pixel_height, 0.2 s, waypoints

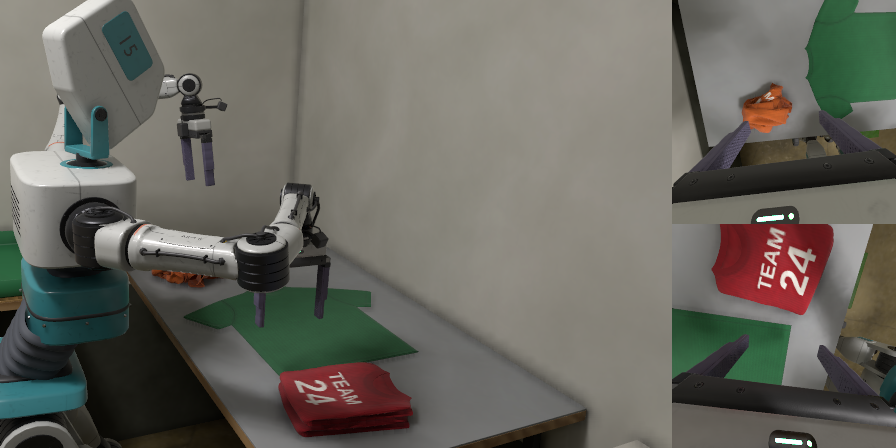R -53 588 1366, 0 100 0, -87 0 -49, 128. L -351 421 1898, 13 99 -3, 55 -10 -83, 128. Base. Camera 725, 2 27 96, 100 -8 0

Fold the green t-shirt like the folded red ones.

R289315137 L193180294497497493500
